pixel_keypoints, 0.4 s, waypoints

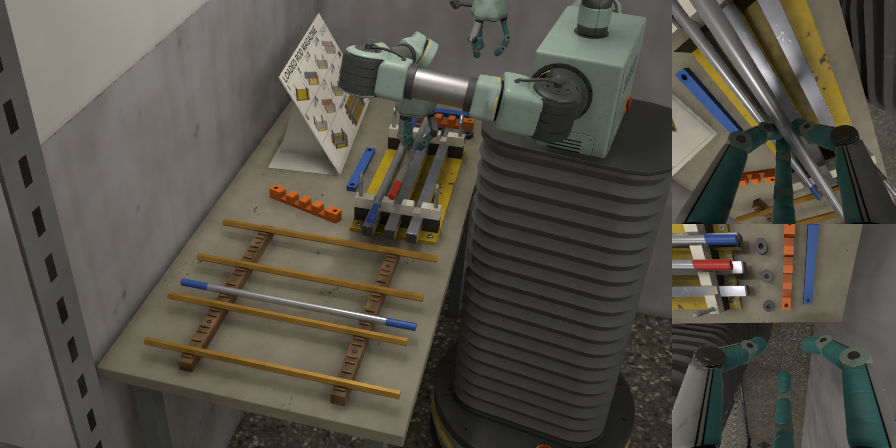R 392 -460 2151, 1 81 59, 73 -40 55, 46, tips 0 -31 147, 27 16 146, -27 16 147. L 186 -194 1983, 0 81 58, 96 16 -23, 5, tips 0 18 146, 5 -4 145, -5 -4 145. Base. Camera 1119, 0 -81 -58

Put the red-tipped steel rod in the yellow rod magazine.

R652173500638245499656232501t500500500i500500500m500500500 L577328507585396505564392509t500471482i469519470m531519469 B500500500
